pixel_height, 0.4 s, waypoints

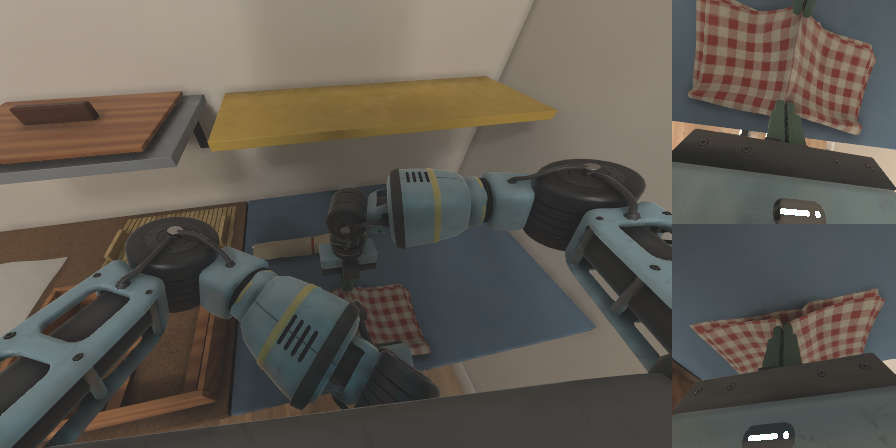R 26 495 270, 2 99 -12, 99 0 16, 2. L 49 493 132, -7 88 47, 99 0 15, 2. Base. Head -6 47. Camera 549, 0 73 68, 100 0 0

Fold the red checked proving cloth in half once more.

R346286047497500499498 L360350045500500500498 B500500500
